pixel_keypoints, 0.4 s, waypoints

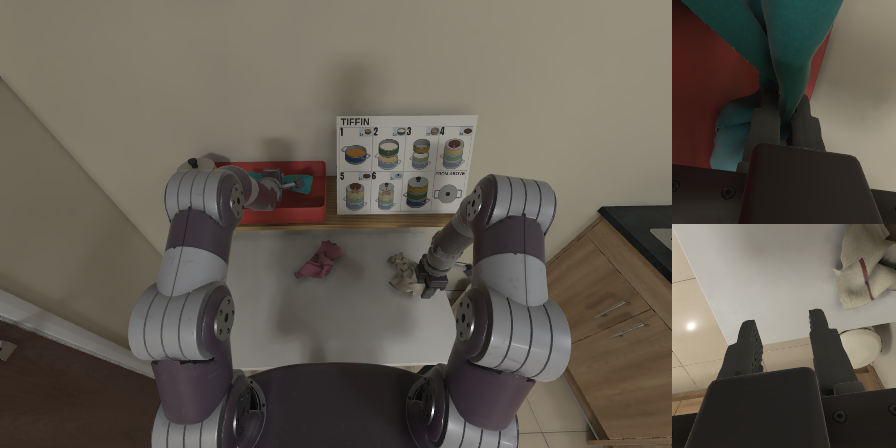R 278 201 785, 1 67 74, 0 -74 67, 40. L -192 -154 848, -1 -39 92, 0 -92 -39, 12. Base. Head 0 48. Camera 953, 0 -67 -74

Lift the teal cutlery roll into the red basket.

R598563500589607500585581500 L434445489442432498443442491 B500500500
